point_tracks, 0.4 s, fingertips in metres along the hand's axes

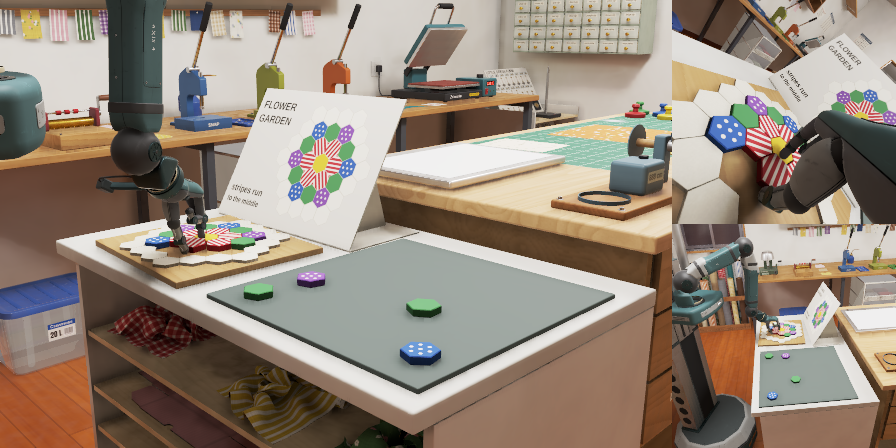R -256 26 1340, 13 91 40, 34 -42 84, 28, tips 16 18 125, 15 76 126, 7 45 64. Base. Camera 399, -1 -97 -25
0: (177.2, 175.0, 1.292)
1: (184.7, 243.6, 1.320)
2: (198.2, 231.9, 1.360)
3 thumb: (0.016, 0.018, 0.125)
4 index: (0.015, 0.076, 0.126)
5 middle: (0.007, 0.045, 0.064)
base: (0.000, 0.000, 0.000)

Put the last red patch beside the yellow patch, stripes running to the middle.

0: (177.1, 175.0, 1.292)
1: (183.8, 244.4, 1.318)
2: (199.1, 231.2, 1.363)
3 thumb: (0.016, 0.012, 0.125)
4 index: (0.015, 0.079, 0.126)
5 middle: (0.007, 0.044, 0.067)
